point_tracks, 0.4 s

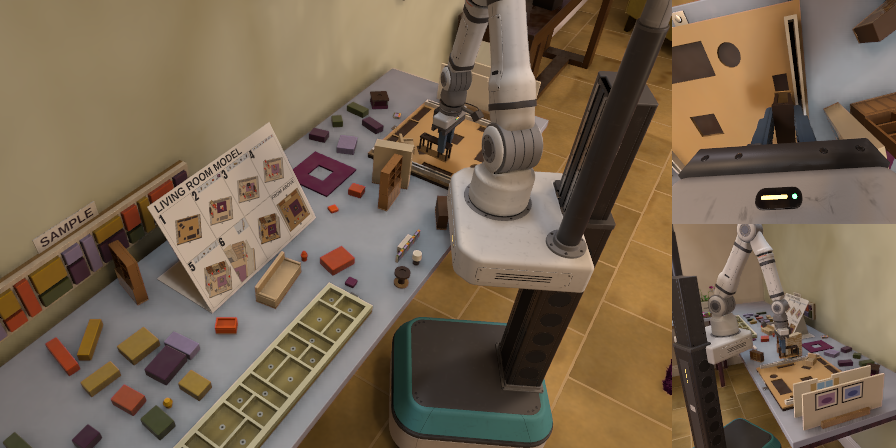R 322 -231 1741, -2 74 68, -64 51 -58, 25. Base. Camera 1102, 1 -73 -68
0: (449.6, 110.0, 1.660)
1: (447.4, 141.7, 1.754)
2: (439.3, 148.3, 1.728)
base: (0.000, 0.000, 0.000)

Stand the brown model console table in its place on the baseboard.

0: (452.6, 123.0, 1.683)
1: (449.7, 153.9, 1.776)
2: (443.6, 160.5, 1.751)
